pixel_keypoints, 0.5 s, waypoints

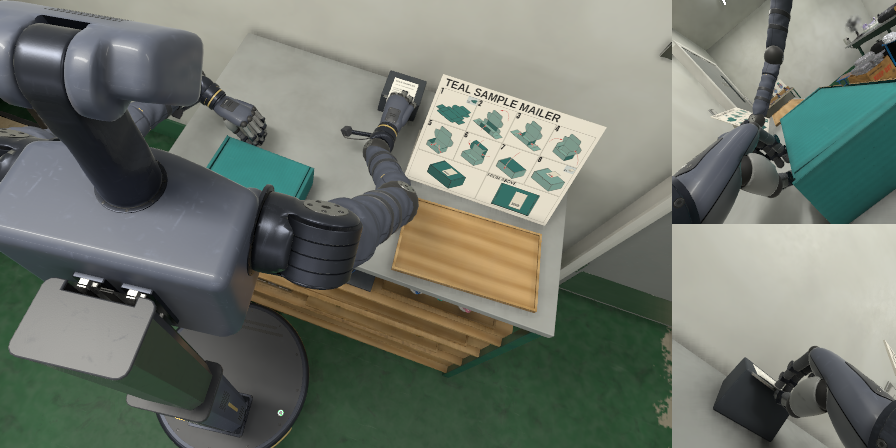R 185 -355 1282, 33 -35 88, 26 -86 -45, 0, tips 15 41 124, 21 54 125, 4 54 125, -13 51 122, -28 52 109. L -229 -222 1196, 35 63 69, -80 -18 57, 11, tips 15 -34 125, 21 -59 125, 4 -60 126, -13 -60 122, -28 -62 109. Base. Camera 1856, 10 -46 -88

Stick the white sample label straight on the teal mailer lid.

R552325495560323495562313495t501512495i499493497m499495498r501496498l500499500 L394326499410377505423379493t500515500i500484501m500485500r500490500l501488500 B500500500
